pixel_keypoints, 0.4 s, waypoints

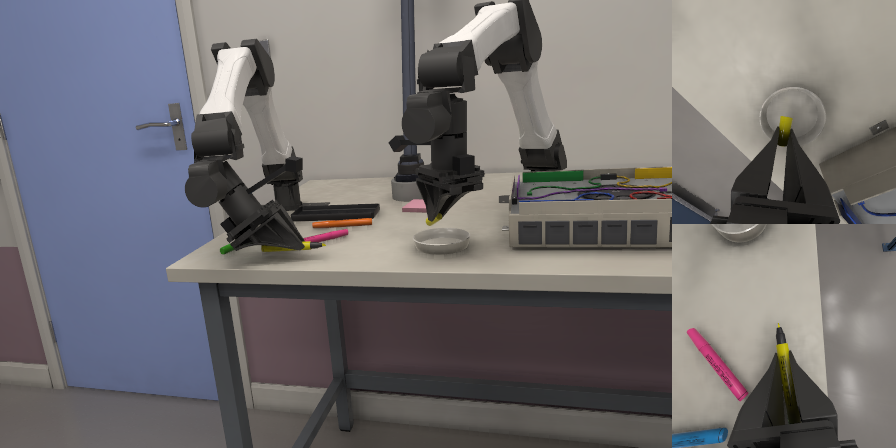R -65 33 1053, 61 79 8, -17 23 -96, 14. L 170 -18 1023, 7 96 29, 91 -18 38, 13. Camera 332, -10 -96 -26

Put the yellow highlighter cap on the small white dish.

R422459505466535500463541509 L601410514608508513596512517
